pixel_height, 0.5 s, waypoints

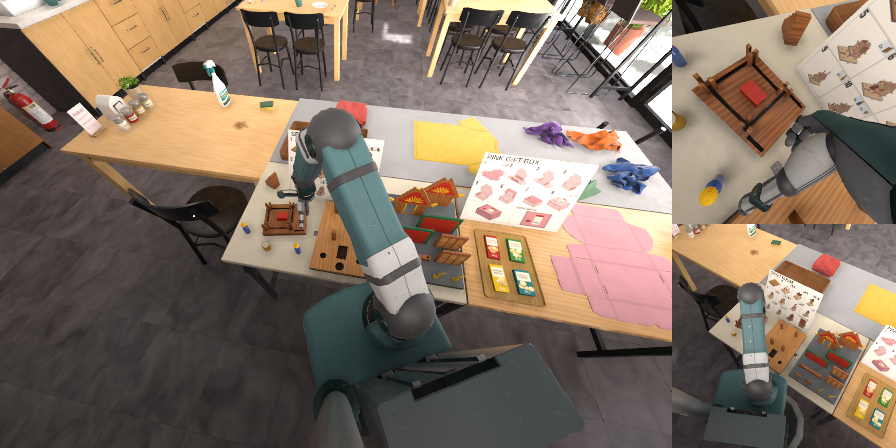R -128 782 511, 2 84 -54, -9 54 84, 67, tips 29 -13 123, 23 68 98, 5 70 103. Base. Head -17 58. Camera 864, 0 85 53, 100 0 0

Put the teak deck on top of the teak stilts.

R280209066509499508501t486501501i500500500m500500500 B500500500
